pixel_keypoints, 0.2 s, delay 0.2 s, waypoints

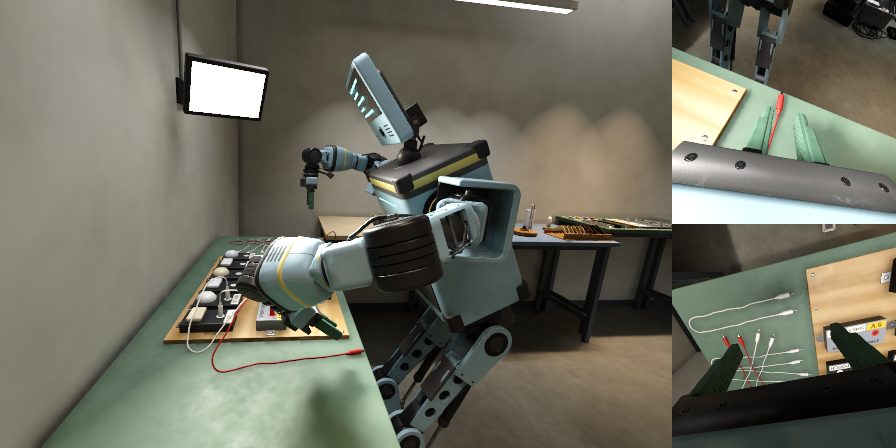R -114 -87 1444, -5 98 21, 14 21 -97, 110. L -6 233 726, 69 61 40, 33 22 -92, 27. Base. Camera 443, 5 -98 -21

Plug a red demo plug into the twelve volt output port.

R474428500 L460616506503665506496649505 B500500500
